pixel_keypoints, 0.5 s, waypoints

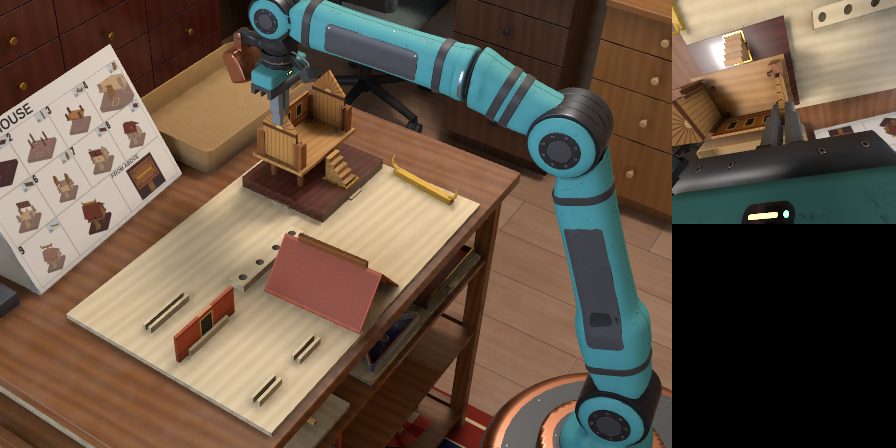R -107 -205 1879, -2 76 65, -57 52 -64, 5. Base. Camera 2116, 2 -76 -64

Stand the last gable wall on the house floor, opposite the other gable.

R442258501449333503438346499 B500500500
